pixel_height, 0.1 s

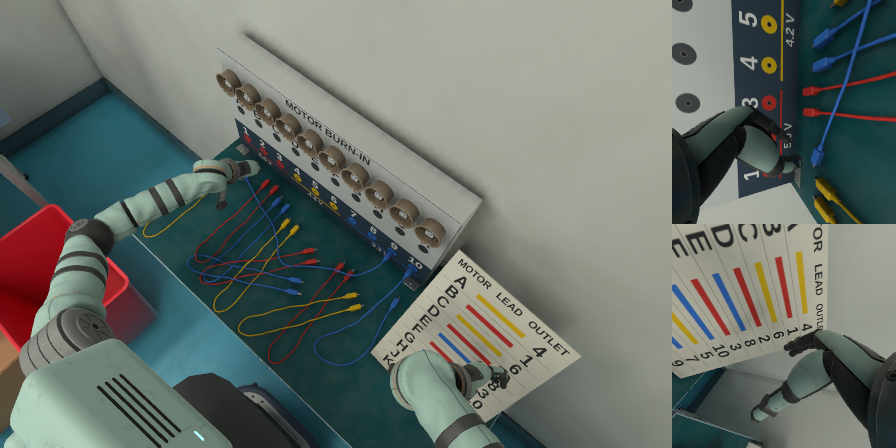R 278 790 67, 35 82 -45, 79 0 62, 81, tips 13 -10 103, 18 89 104, 3 90 105. L -211 1019 682, -22 82 52, -92 0 -40, 12, tips 13 -22 104, 13 -56 106, 6 -36 62. Base. Camera 1075, 3 89 45, 100 -4 0

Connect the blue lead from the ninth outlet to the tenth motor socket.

R478398285t500500500i500500500 L243171035501496501501t500500500i500500499m500500500 B500500500
